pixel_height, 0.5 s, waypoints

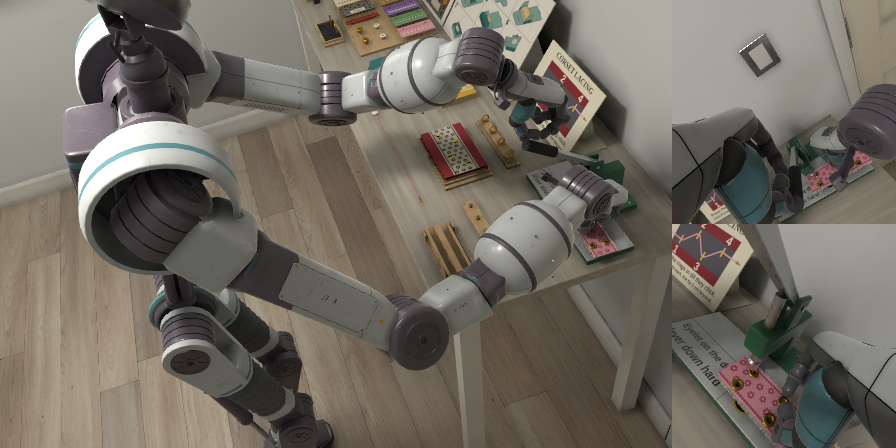R 366 1266 1096, -9 99 10, 82 1 58, 1, tips 24 42 133, 27 72 135, 9 56 79. L 247 1027 1140, 0 100 0, -96 0 -26, 0, tips 24 -48 133, 28 -65 135, 9 -55 86. Base. Camera 1293, -12 72 68, 99 17 0

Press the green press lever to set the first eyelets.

R605219026500500499499t501506497i501495497m500500500 L538135267500500500501t500498500i500502499m500500500 B500500500
